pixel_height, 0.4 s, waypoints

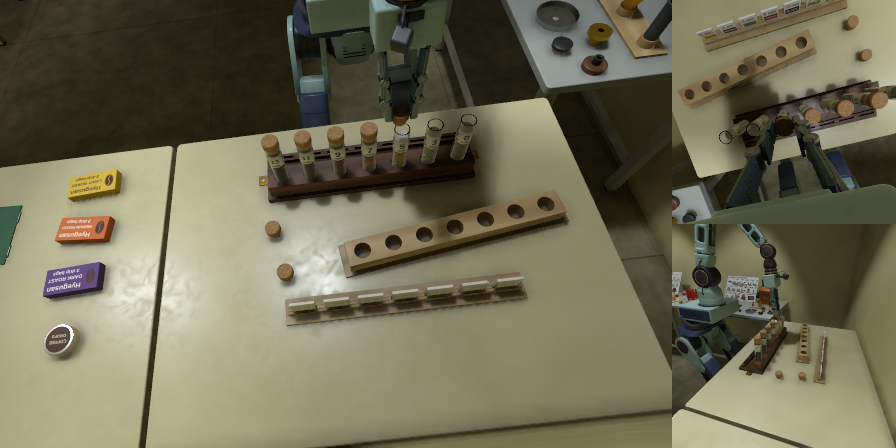R 72 511 472, 1 99 -15, -100 0 -10, 30. Base. Camera 728, -7 90 44, 100 8 0

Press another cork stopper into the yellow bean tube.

R402109202501500499470 B500500500
